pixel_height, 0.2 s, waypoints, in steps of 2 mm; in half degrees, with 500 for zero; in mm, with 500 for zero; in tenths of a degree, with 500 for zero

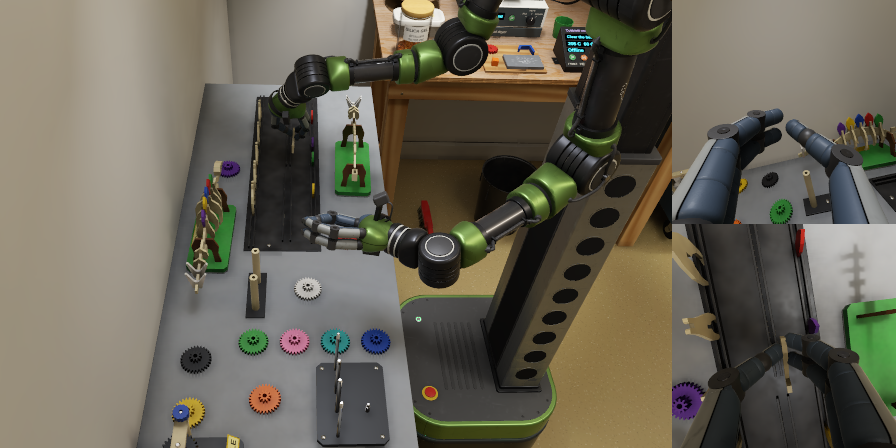R -60 1006 1297, 11 94 33, 99 -10 -5, 0, tips 0 -8 145, 12 9 147, -12 9 147. L -4 817 786, -99 -13 2, -3 34 94, 3, tips 0 11 146, 12 -10 147, -12 -9 146. Base. Camera 1945, 4 72 70, 100 -5 0

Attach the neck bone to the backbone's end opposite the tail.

R308133484496500491500t500517491i500487494m500484492 L310224564500500500499t500500500i500500500m500500500 B500500500
